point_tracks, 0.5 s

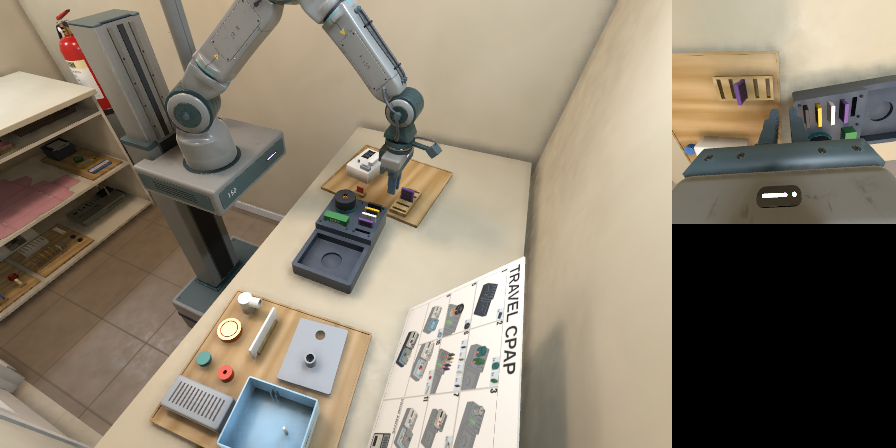R 155 -99 878, 2 70 71, -50 62 -60, 15. Base. Camera 679, -2 -70 -71
0: (397.9, 147.5, 0.792)
1: (395.0, 182.5, 0.888)
2: (389.9, 189.8, 0.867)
base: (0.000, 0.000, 0.000)

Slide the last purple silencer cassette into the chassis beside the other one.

0: (414.3, 145.7, 0.860)
1: (410.6, 178.7, 0.955)
2: (405.6, 185.1, 0.935)
